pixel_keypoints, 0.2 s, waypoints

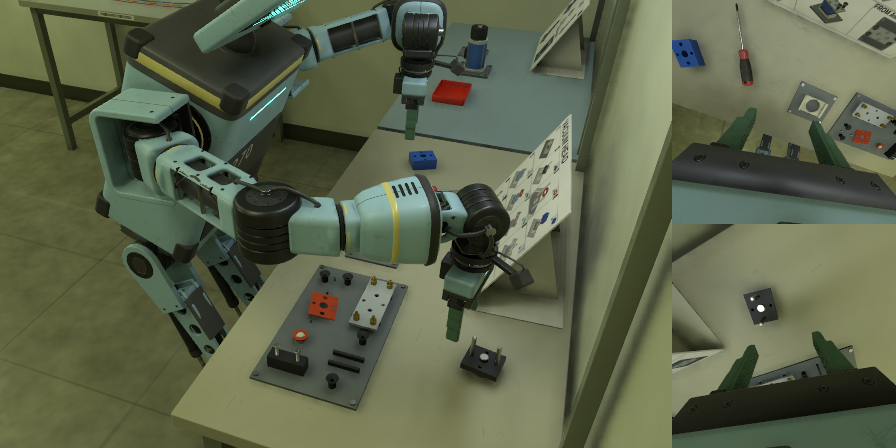R 210 155 1031, 0 81 58, -50 50 -70, 76. L 166 -216 1366, -1 82 57, -18 56 -81, 74. Base. Camera 856, 1 -82 -57

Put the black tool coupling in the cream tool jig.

R653573520652627519634681519 L582278537576367536578340535 B500500500
